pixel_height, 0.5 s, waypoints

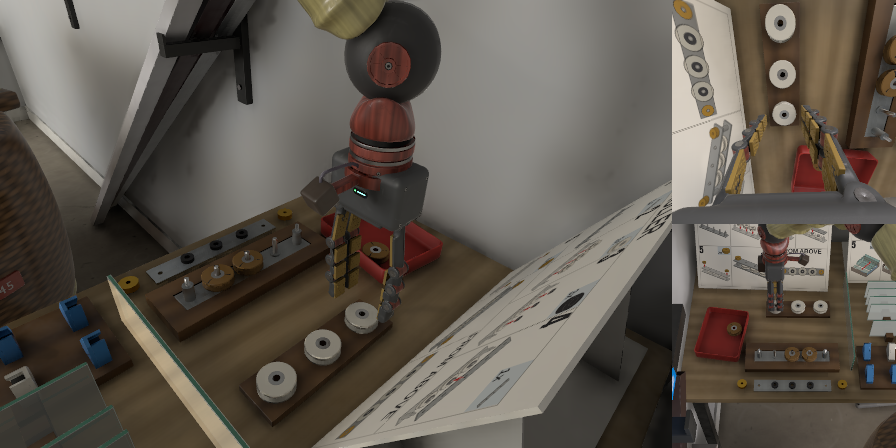R 52 354 379, 0 100 0, -71 0 70, 57. Camera 418, 3 56 83, 100 -5 0

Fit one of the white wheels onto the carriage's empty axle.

R362307034500500501500
